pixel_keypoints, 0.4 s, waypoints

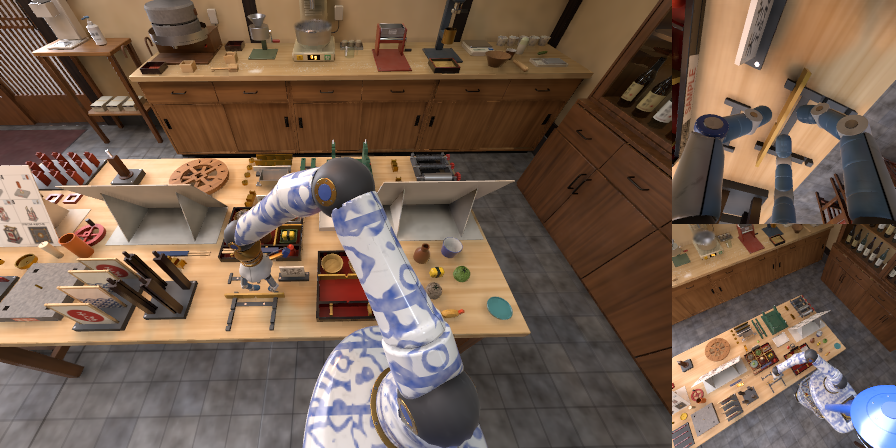R -221 184 811, 1 63 78, -6 77 -63, 30, tips 0 -23 146, 20 11 147, -20 11 146. Base. Camera 825, 0 -63 -77

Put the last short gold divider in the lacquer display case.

R415567529427581530423608524t500500500i500500500m500500500
